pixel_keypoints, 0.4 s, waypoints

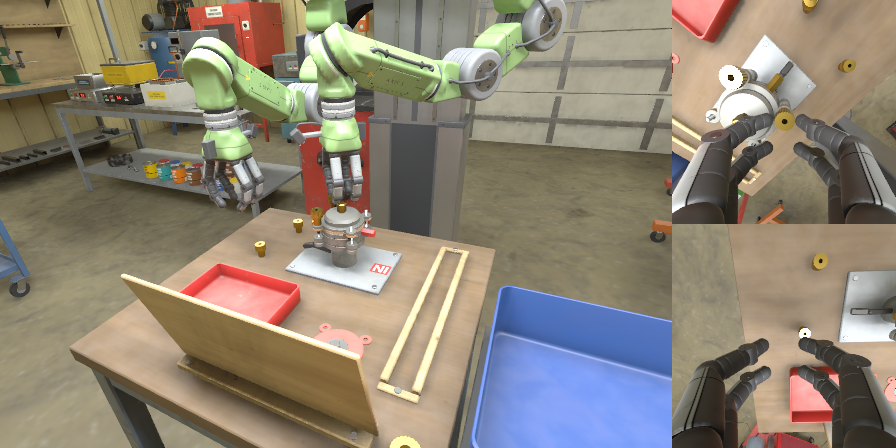R -203 -49 765, 5 88 47, 89 17 -42, 32, tips 18 -24 146, 18 24 147, -18 24 146, -18 -24 146. L 13 -62 743, 5 88 47, -23 -45 86, 24, tips 18 20 147, 18 -20 146, -18 -21 146, -18 20 146. Base. Camera 1251, -5 -88 -47

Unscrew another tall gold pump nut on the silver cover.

R389377500390460502412465498t500500500i500501500m500500500r500500500 L503365494507449491504460497t500499500i500501500m500500500r500500500
